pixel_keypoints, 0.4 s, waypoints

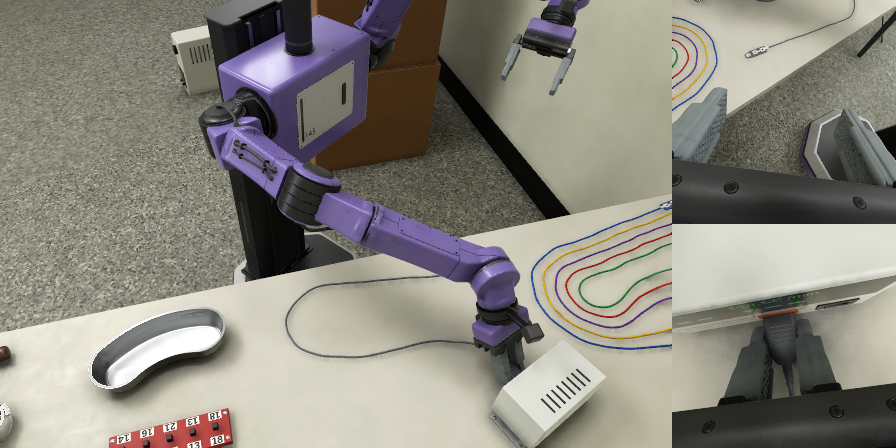R 320 270 913, 28 90 34, -82 41 -40, 24. L 412 -306 1061, -41 91 4, -86 -40 33, 94. Base. Camera 1672, 0 -68 -73

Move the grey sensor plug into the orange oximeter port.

R660635500684701506658732494 L714208500 B500500500
